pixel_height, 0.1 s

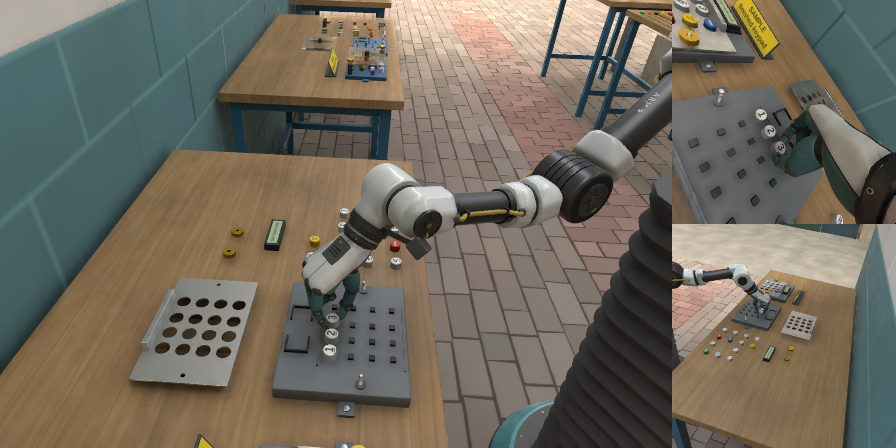R 6 564 544, 0 100 0, -88 0 -47, 8, tips 15 30 124, 15 60 126, 6 45 63, -10 42 56, -22 42 51. Base. Camera 608, 1 58 82, 100 -2 0

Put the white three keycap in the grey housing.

R330316041500500500492t501511497i502490496m500500500r500500500l501500500 B500500500
